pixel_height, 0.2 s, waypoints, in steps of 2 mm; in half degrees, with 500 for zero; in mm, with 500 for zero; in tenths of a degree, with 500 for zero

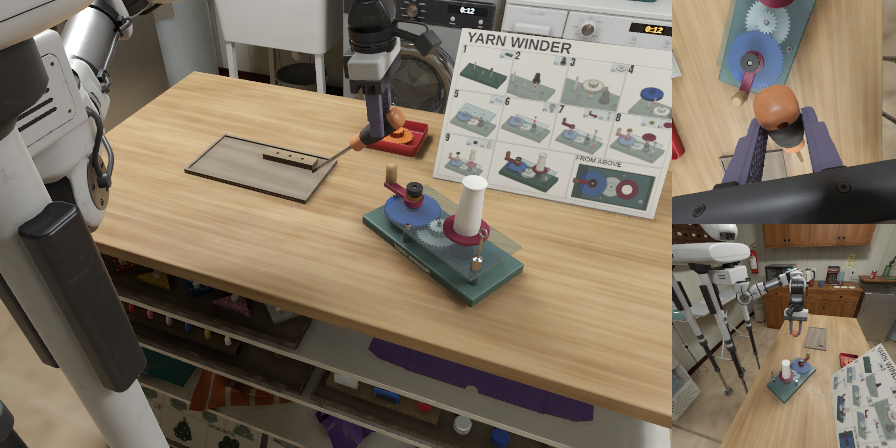R 64 414 735, 11 99 -4, -33 0 -94, 33. Base. Camera 1470, -1 64 77, 100 1 0

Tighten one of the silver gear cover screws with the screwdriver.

R436104548487496460468 B500500500
